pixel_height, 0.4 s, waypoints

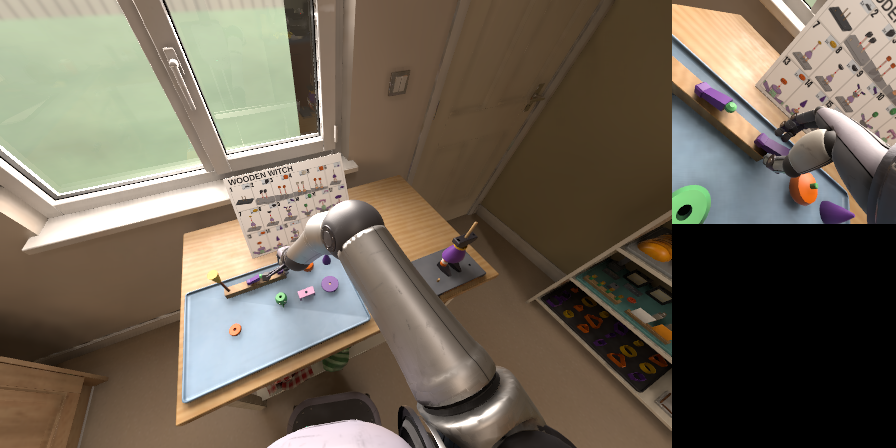R -176 664 389, -16 99 -7, -40 0 92, 29, tips 13 19 104, 20 60 105, 6 61 105, -8 34 55. Base. Head -7 49. Camera 719, 0 75 66, 100 0 0

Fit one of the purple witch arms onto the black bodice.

R283267048500500500499t500500500i500500500m500498499r500500501 B500500500
